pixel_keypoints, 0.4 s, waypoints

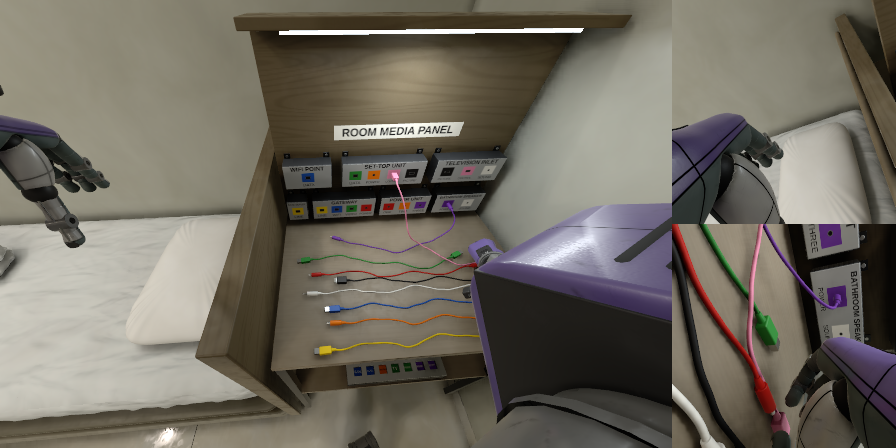R 452 118 667, 67 41 62, -15 -74 65, 15, tips 17 26 106, 17 68 108, 6 44 74, -10 40 66. L -320 -23 286, 0 70 72, 45 64 -62, 96, tips 15 12 123, 21 -106 124, 4 -106 125, -13 -107 122. Base. Head -27 46. Camera 1376, 0 -70 -72

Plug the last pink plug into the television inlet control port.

R641535527656564521647546529m500500500r500500500 L146320499 B500500500
